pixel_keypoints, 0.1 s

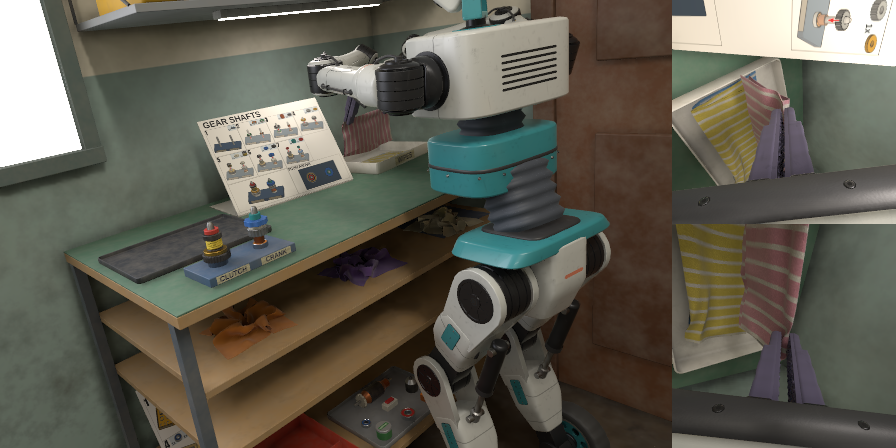R 172 -408 1927, -28 60 75, -67 -68 30, 8. L 43 -343 1788, -16 53 83, -66 -69 31, 3. Base. Camera 429, -14 -94 -31

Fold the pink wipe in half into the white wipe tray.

R560289515547328517543323515 L519306515508337517514347517 B500500500
